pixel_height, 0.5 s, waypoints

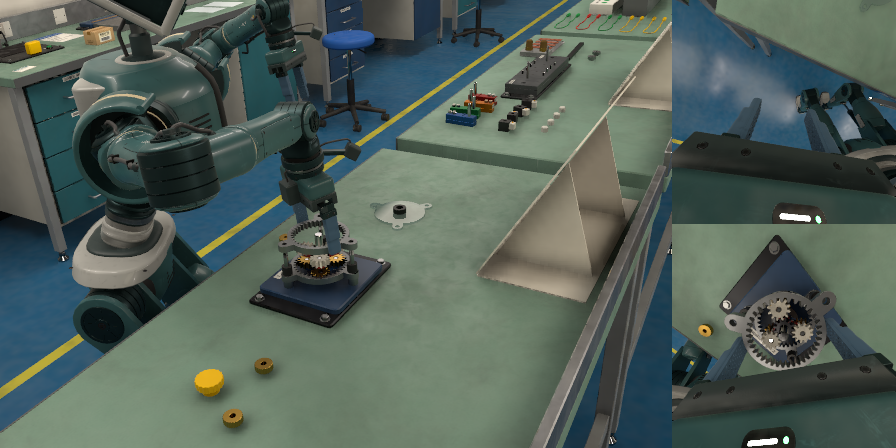R -67 562 1044, 10 99 6, 48 0 -88, 107. L -121 483 1574, 19 98 -8, -38 0 -93, 61. Base. Camera 669, -3 46 89, 100 6 0

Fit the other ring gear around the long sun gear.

R317237096499500500494 L296096186 B500500500
